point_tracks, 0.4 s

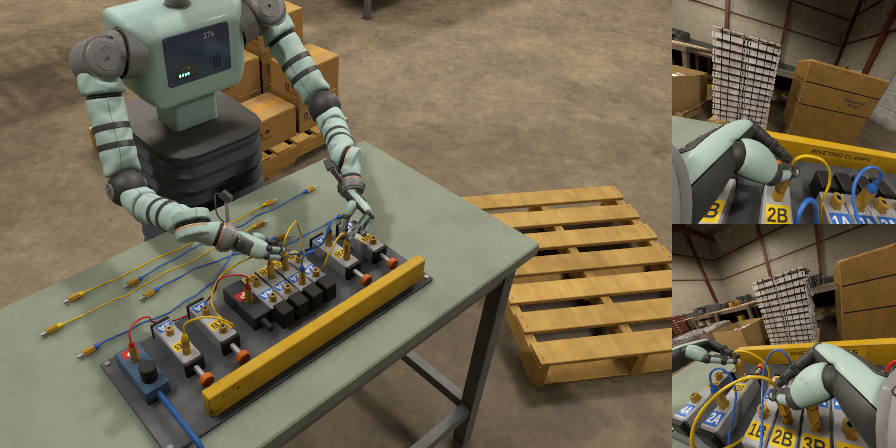R -118 52 1395, 66 7 75, 63 49 -60, 0, tips 13 32 105, 14 46 106, 5 37 63. L 26 28 1429, -45 86 -25, -86 -34 38, 0, tips 13 -31 105, 14 -44 106, 5 -36 62. Base. Camera 1036, 2 -78 -63
0: (239.8, 244.2, 1.305)
1: (279.0, 244.3, 1.401)
2: (284.3, 249.0, 1.389)
3: (0.013, 0.032, 0.105)
4: (0.014, 0.046, 0.106)
5: (0.005, 0.037, 0.063)
10: (369.7, 190.3, 1.460)
11: (342.8, 233.7, 1.433)
12: (350.5, 236.7, 1.425)
13: (0.013, -0.031, 0.105)
14: (0.014, -0.044, 0.106)
15: (0.005, -0.036, 0.062)
base: (0.000, 0.000, 0.000)

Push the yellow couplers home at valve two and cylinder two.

0: (240.1, 245.3, 1.307)
1: (279.2, 245.3, 1.403)
2: (284.6, 250.1, 1.391)
3: (0.013, 0.036, 0.104)
4: (0.014, 0.041, 0.105)
5: (0.005, 0.037, 0.062)
10: (370.0, 191.9, 1.463)
11: (343.2, 235.2, 1.437)
12: (350.9, 238.3, 1.429)
13: (0.014, -0.045, 0.101)
14: (0.017, -0.031, 0.101)
15: (0.005, -0.036, 0.060)
